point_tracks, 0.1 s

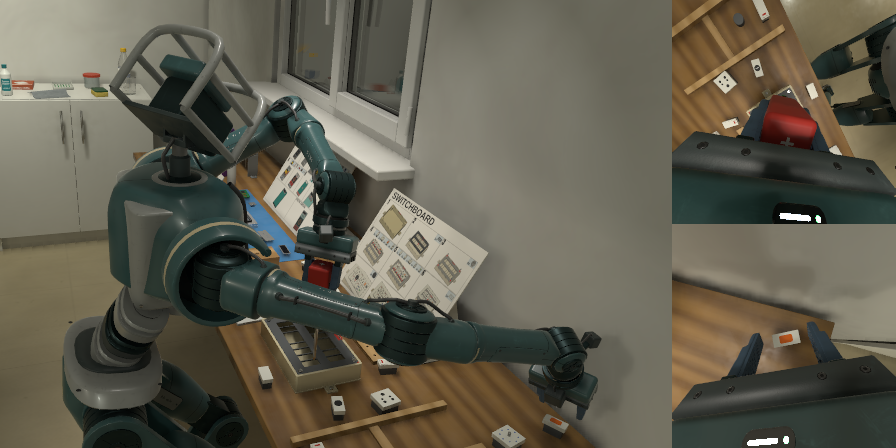R 437 348 1201, 25 65 72, 78 30 -55, 62. L -33 134 1208, -16 98 15, -94 -20 27, 42. Base. Camera 814, 9 -92 -38
0: (561.7, 373.2, 1.115)
1: (540.5, 393.4, 1.223)
2: (582.3, 412.8, 1.178)
10: (327.7, 231.9, 1.190)
11: (303.2, 288.3, 1.216)
12: (332.9, 295.5, 1.200)
base: (0.000, 0.000, 0.000)

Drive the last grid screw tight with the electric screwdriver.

0: (561.6, 373.4, 1.115)
1: (540.4, 393.5, 1.223)
2: (582.2, 413.0, 1.178)
10: (346.6, 229.8, 1.206)
11: (325.8, 286.4, 1.231)
12: (347.2, 291.7, 1.218)
